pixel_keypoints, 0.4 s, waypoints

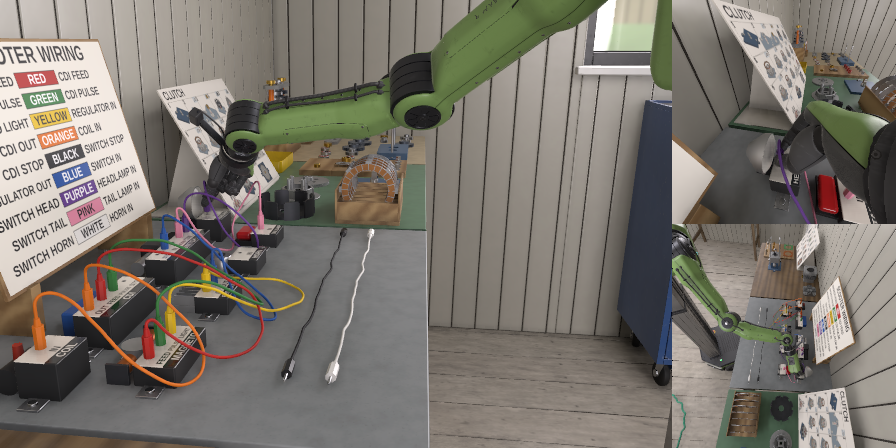R -238 -48 1179, -53 76 36, 20 -30 93, 0, tips 15 36 124, 16 57 125, 7 44 72, -10 40 64. Base. Camera 358, 0 -96 -28

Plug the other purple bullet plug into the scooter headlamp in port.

R403386502371466501375461501t504532484i507468483m500500495r500500495 B500500500
